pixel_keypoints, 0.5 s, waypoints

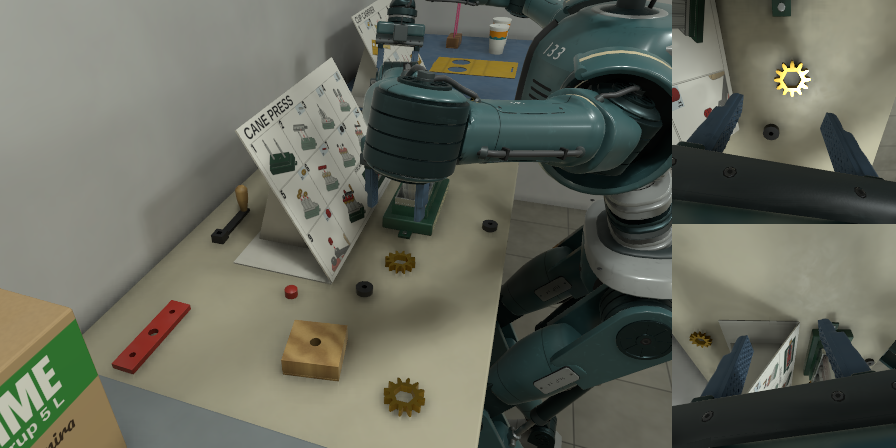R 143 -353 1239, -8 96 25, 99 10 -6, 66. L 100 -30 864, 3 84 55, 83 29 -48, 78. Base. Camera 570, -2 -84 -55

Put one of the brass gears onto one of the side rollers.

R519261534489326536517338505 L558500340585622349526586357 B500500500
